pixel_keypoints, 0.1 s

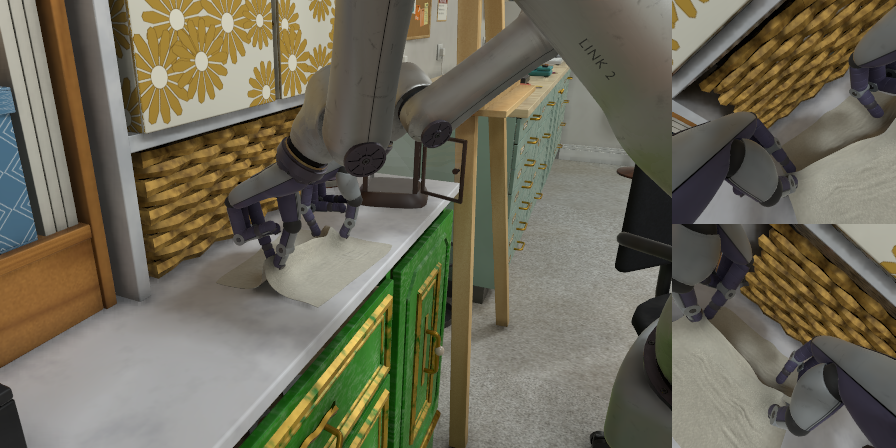R -10 6 882, 1 93 36, -94 -11 31, 11, tips 17 27 136, 24 73 138, 5 35 97, -11 30 87. L -95 45 744, 0 93 36, 91 15 -39, 0, tips 17 -34 136, 22 -50 136, 6 -32 82, -11 -29 72. Camera 1135, -1 -93 -36

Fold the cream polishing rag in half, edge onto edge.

R492407501501513502485511500t500500500i500500500m500501500r500500500 L428423500440550499425545501t500495499i499505498m500500500r500500500
